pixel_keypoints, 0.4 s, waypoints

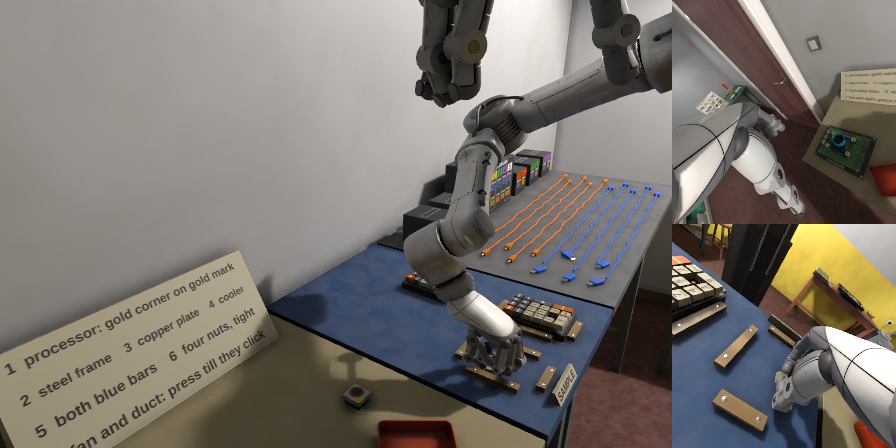R 262 248 808, 4 93 36, 78 20 -59, 3, tips 18 38 122, 19 66 124, 7 47 76, -11 43 68. L 115 -91 278, 4 93 36, 95 -15 28, 104, tips 9 10 133, 25 -112 135, 6 -113 135, -11 -113 131. Base. Camera 542, -4 -93 -36

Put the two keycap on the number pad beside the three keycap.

R665594498654684496664689499t501504499i501496499m500500497r500501498 L720063500775259500601277500 B500500501
